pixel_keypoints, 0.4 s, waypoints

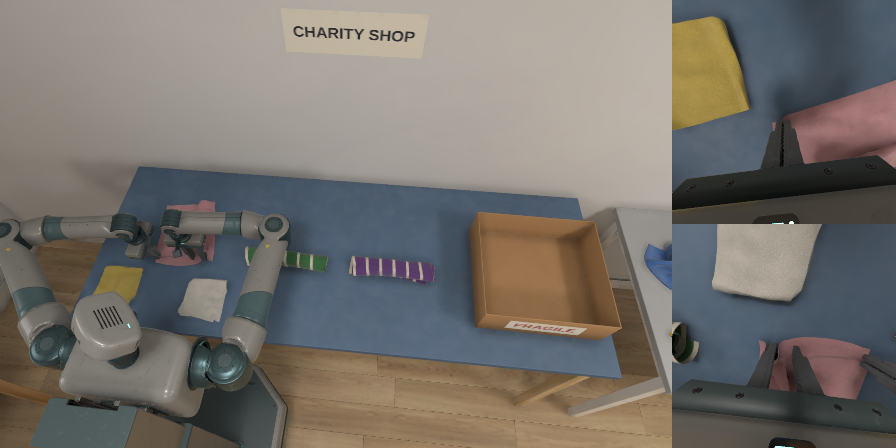R -524 122 1578, 3 49 87, -100 -4 5, 30. L -688 119 1592, 2 44 90, 13 -89 43, 2. Base. Camera 2245, -2 -53 -85

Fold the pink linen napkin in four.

R349516482364540482355540481 L307526500322539502320551498 B500500500
